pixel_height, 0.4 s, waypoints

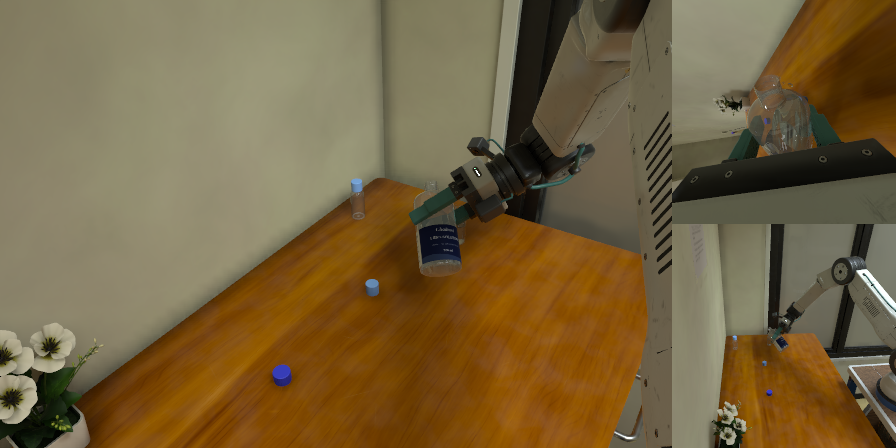R 107 461 672, -86 50 -8, 41 77 49, 59. Camera 579, -4 56 83, 100 7 0

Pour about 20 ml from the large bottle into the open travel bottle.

R378227131533498502496
